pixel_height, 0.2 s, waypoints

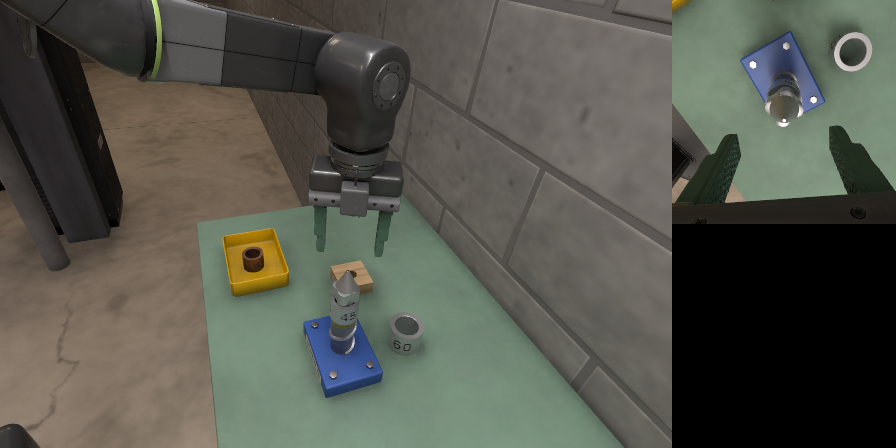R 35 341 415, 0 100 0, 100 0 -8, 69. Camera 600, 3 60 80, 100 -5 0

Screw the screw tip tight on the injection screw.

R353201327500500500541
